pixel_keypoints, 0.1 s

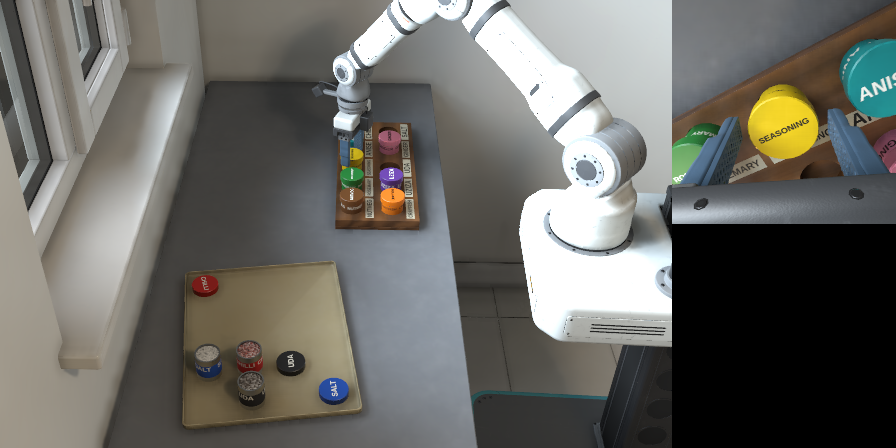R 38 -167 2048, 0 79 62, 40 -56 72, 66. Base. Camera 1196, 0 -79 -62

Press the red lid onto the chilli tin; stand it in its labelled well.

R516326500 B500500500
